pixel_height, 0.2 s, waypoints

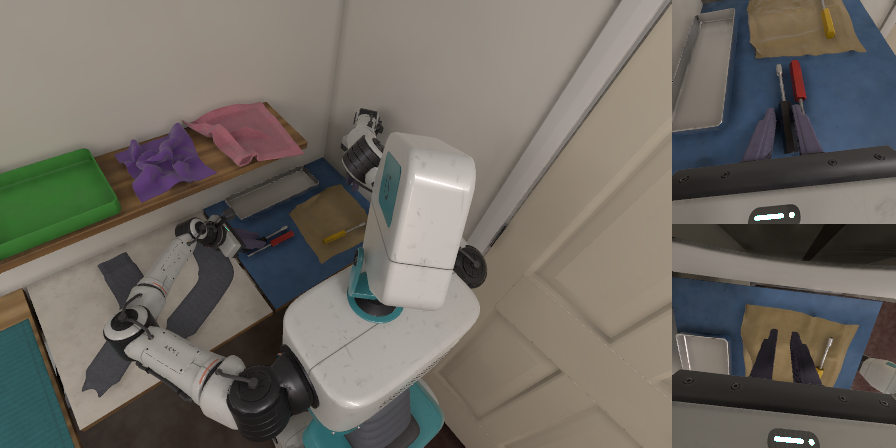R 167 923 928, 0 100 0, 59 1 -81, 21. L -125 1001 725, 56 69 45, 63 0 -78, 28. Base. Camera 1020, 9 77 63, 99 -12 0

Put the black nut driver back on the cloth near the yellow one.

R352183096 L256239018500500500500 B500500500
